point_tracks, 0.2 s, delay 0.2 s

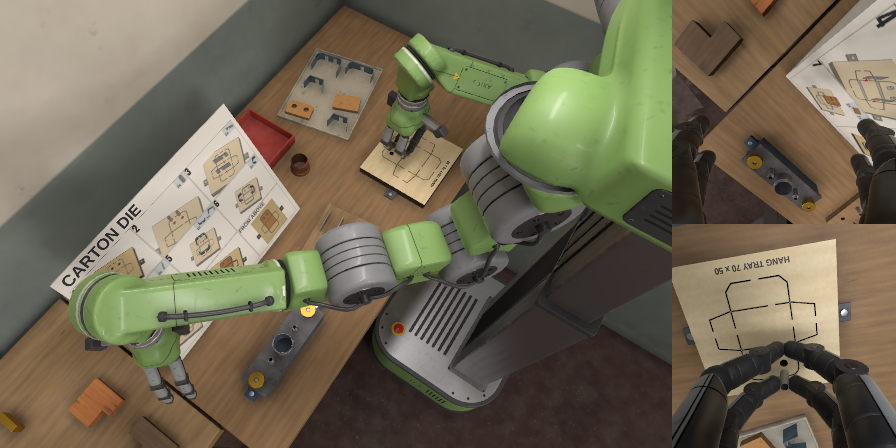R 147 -175 1083, 0 44 90, -67 67 -33, 0, tips 18 -6 146, 18 7 146, -18 11 147, -18 -11 147. L -262 207 804, 0 43 90, -18 -89 42, 126, tips 18 74 147, 18 -74 147, -18 -74 147, -18 74 147. Base. Camera 979, 0 -43 -90
0: (408.8, 109.5, 0.975)
1: (404.1, 141.6, 1.086)
2: (398.4, 147.1, 1.080)
3: (0.018, -0.006, 0.146)
4: (0.018, 0.007, 0.146)
5: (-0.018, 0.011, 0.147)
6: (-0.018, -0.011, 0.147)
10: (151.2, 331.6, 0.696)
11: (174.5, 305.8, 0.835)
12: (178.2, 394.2, 0.773)
13: (0.018, 0.074, 0.147)
14: (0.018, -0.074, 0.147)
15: (-0.018, -0.074, 0.147)
16: (-0.018, 0.074, 0.147)
base: (0.000, 0.000, 0.000)

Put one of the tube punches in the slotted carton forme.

0: (412.1, 107.4, 1.010)
1: (407.5, 138.2, 1.122)
2: (401.9, 143.7, 1.116)
3: (0.018, -0.004, 0.146)
4: (0.018, 0.004, 0.145)
5: (-0.018, 0.004, 0.145)
6: (-0.018, -0.004, 0.145)
10: (151.1, 331.6, 0.696)
11: (174.5, 305.8, 0.836)
12: (178.1, 394.2, 0.774)
